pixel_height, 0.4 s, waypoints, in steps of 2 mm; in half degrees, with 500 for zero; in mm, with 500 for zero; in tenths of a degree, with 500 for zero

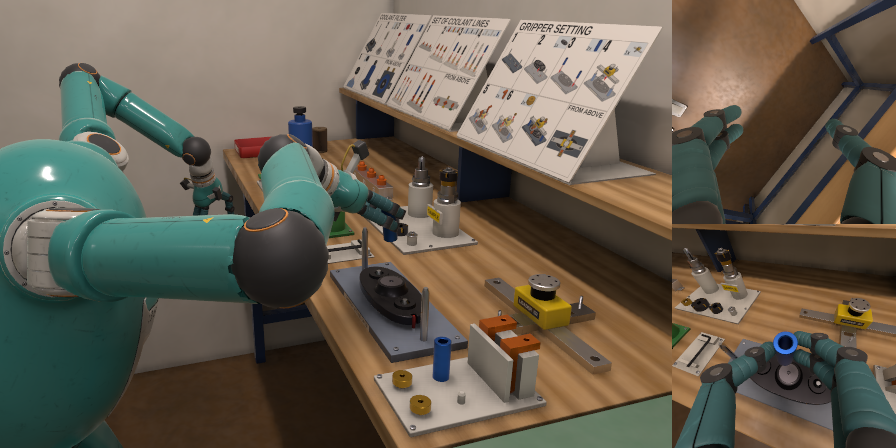R 79 341 947, 67 55 51, 60 0 -80, 17, tips 0 -17 145, 12 17 146, -12 18 146. L -324 561 1502, 8 94 34, 53 -33 78, 94, tips 0 56 146, 12 -54 147, -12 -55 147. Base. Camera 1417, 0 35 94, 100 1 0

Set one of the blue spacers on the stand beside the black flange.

R362202528490496508485t500508497i500494498m500493498 L216224428500500500501t500500500i500500500m500499500 B500500500
